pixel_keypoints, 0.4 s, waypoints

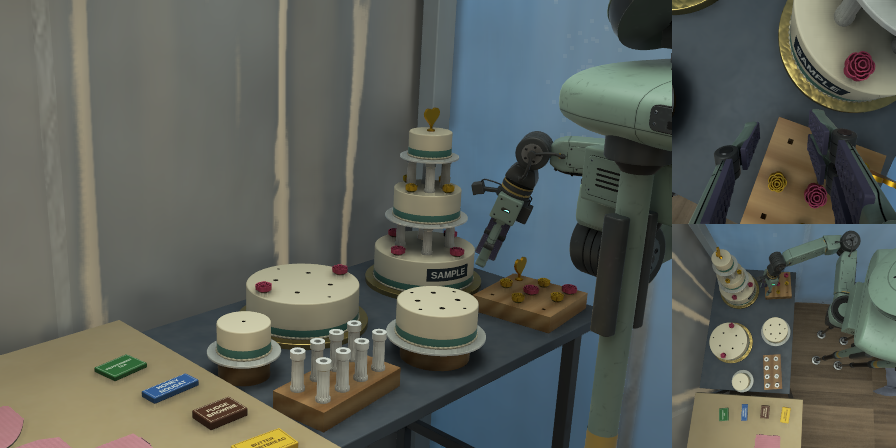R 315 62 1840, -33 85 41, 33 -30 89, 48. Base. Camera 727, 2 -96 -30

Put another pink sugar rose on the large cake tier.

R701479520691566513698552512
